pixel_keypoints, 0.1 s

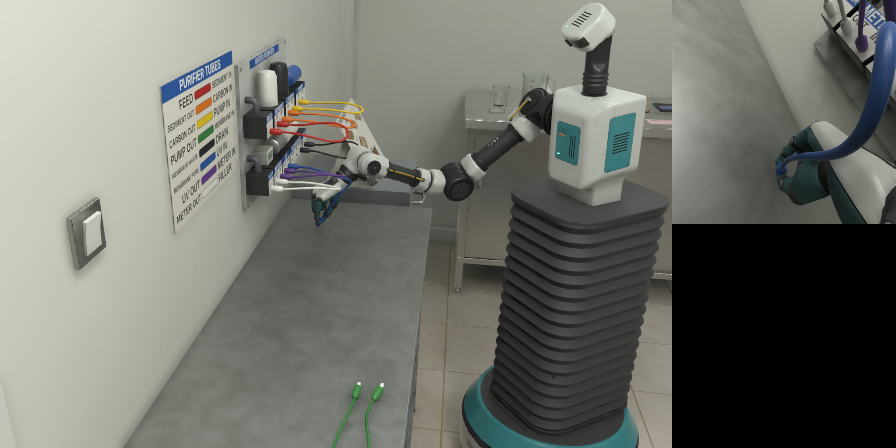R -44 -13 2064, -21 88 43, -84 7 -54, 0, tips 8 38 122, 19 59 125, 7 45 63, -10 43 56, -22 42 51. Base. Camera 1668, 0 -92 -40

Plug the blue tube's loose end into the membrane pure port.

R493440500t510524491i501474488m500500500r500500500l500500500 B500500500
